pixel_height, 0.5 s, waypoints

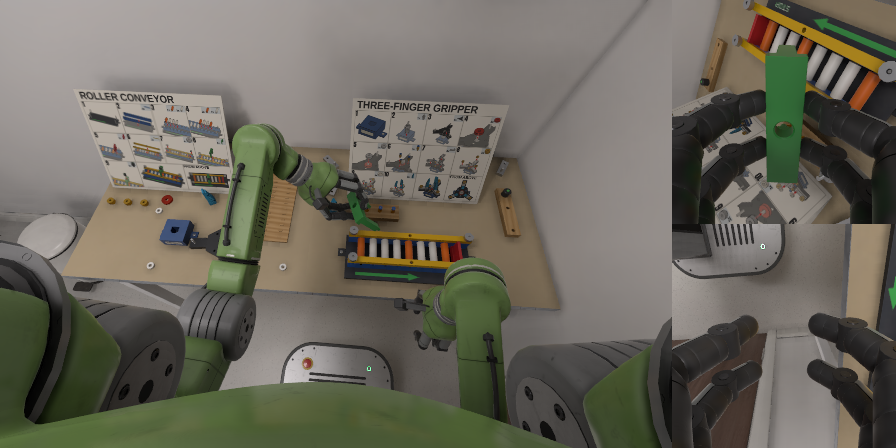R 195 653 108, 0 100 0, 13 0 99, 33, tips 18 -24 147, 18 24 147, -18 25 147, -18 -24 147. L 44 570 354, 72 69 -7, -66 67 -34, 18, tips 18 17 145, 18 -17 145, -18 -17 145, -18 17 145. Base. Camera 801, 0 88 47, 100 0 0

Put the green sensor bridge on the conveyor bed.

R425321148500501501501t500500500i500500500m500500500r500500501 L354217224508508519485t500484493i500522490m500523490r500477490 B499500500
